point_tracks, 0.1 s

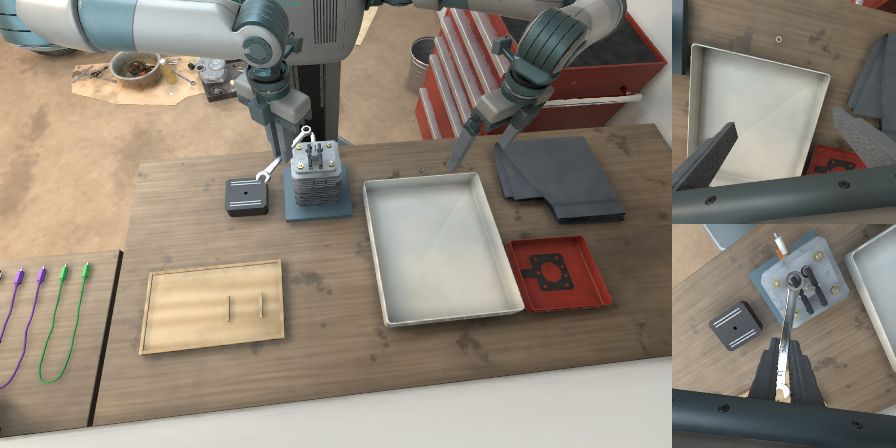R -112 -148 700, -3 46 89, 83 51 -24, 13. L 309 -153 721, -2 44 90, 89 -40 22, 128. Base. Camera 813, 2 -44 -90
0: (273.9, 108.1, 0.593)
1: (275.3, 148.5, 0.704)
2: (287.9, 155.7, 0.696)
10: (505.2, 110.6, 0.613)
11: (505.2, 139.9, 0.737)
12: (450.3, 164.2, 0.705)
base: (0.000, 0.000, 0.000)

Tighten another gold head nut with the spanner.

0: (257.8, 111.9, 0.626)
1: (264.5, 150.1, 0.737)
2: (270.1, 155.6, 0.730)
10: (505.1, 110.7, 0.614)
11: (505.2, 139.9, 0.738)
12: (450.3, 164.2, 0.706)
